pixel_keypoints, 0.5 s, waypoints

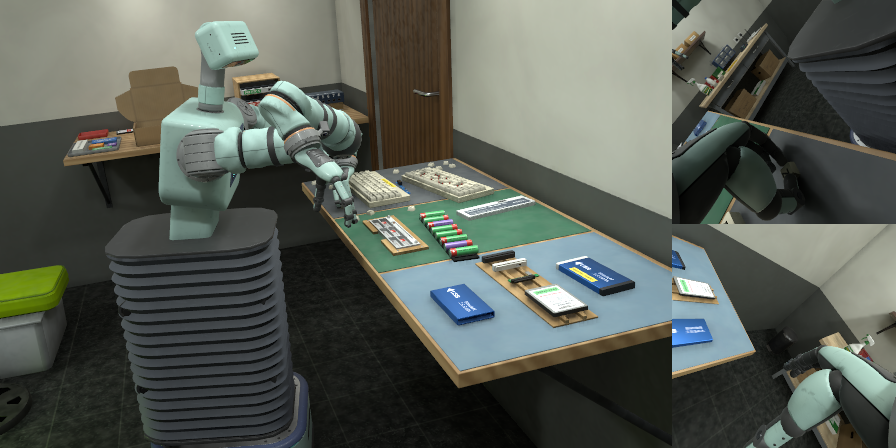R -4 -20 1096, 9 93 35, 60 23 -77, 81, tips 13 -10 103, 18 89 104, 3 90 105. L 16 -48 1826, 9 93 34, 21 -36 91, 6, tips 15 -25 91, 15 -51 92, 5 -37 63. Base. Camera 1413, -9 -93 -35

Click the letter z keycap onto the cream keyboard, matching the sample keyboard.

R490381500t500500500 L501414500505472498504475502t500498498i500504499m500500497 B500500500
